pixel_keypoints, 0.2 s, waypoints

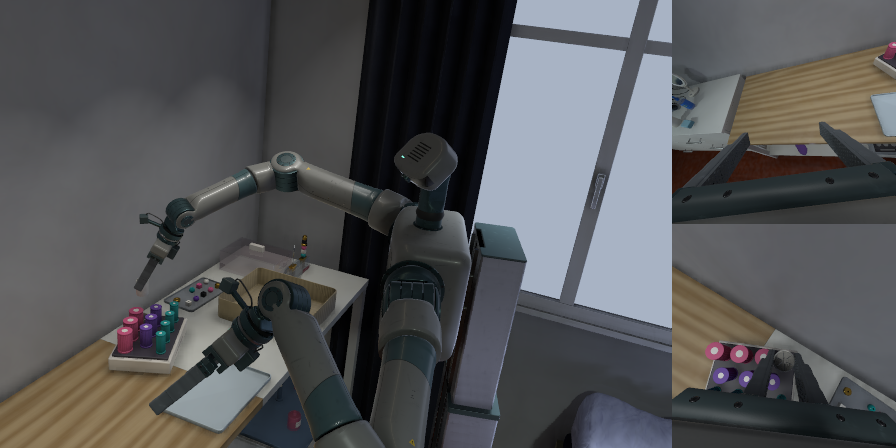R -577 174 1800, -54 79 30, -2 -37 93, 34. L -280 291 1072, -75 62 23, 19 -13 97, 128. Base. Camera 1059, 10 -93 -36

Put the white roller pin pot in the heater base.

R322544508303592518305588500 L390686500359721500322770500 B500500500
